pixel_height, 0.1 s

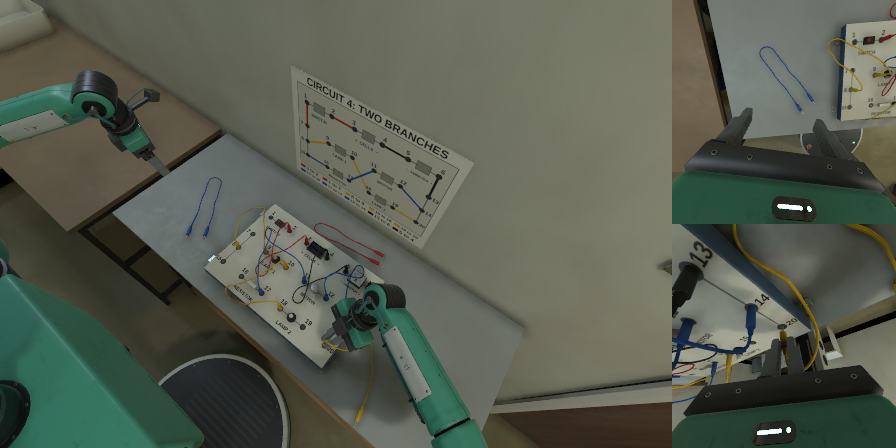R 32 831 179, -54 81 -23, 39 0 -92, 10. L -430 643 588, 14 98 11, 61 0 -79, 90. Base. Camera 898, 5 84 53, 100 -6 0

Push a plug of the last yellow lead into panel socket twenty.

R327340062500501501491 L155158255 B500500500
